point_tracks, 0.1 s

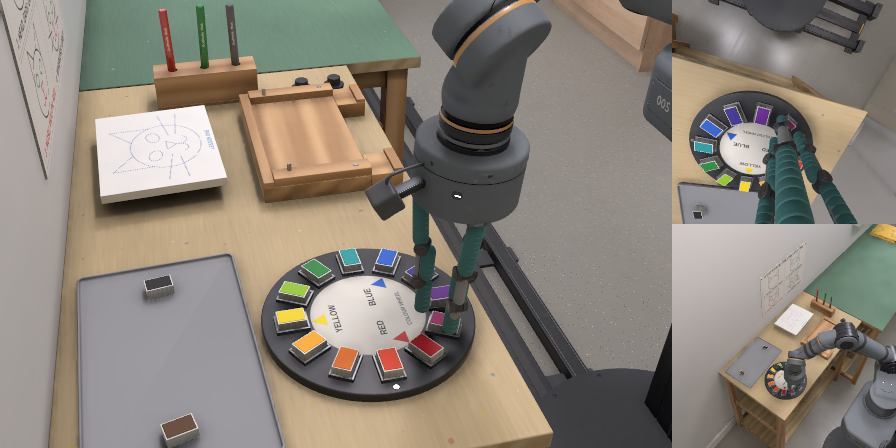R 111 83 798, -4 80 60, 95 22 -23, 29. Camera 1321, 0 -81 -59
0: (459.6, 208.7, 0.726)
1: (420.0, 297.8, 0.803)
2: (467.3, 309.6, 0.792)

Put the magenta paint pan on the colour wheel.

0: (464.4, 166.9, 0.698)
1: (421.4, 262.6, 0.776)
2: (474.4, 275.2, 0.764)
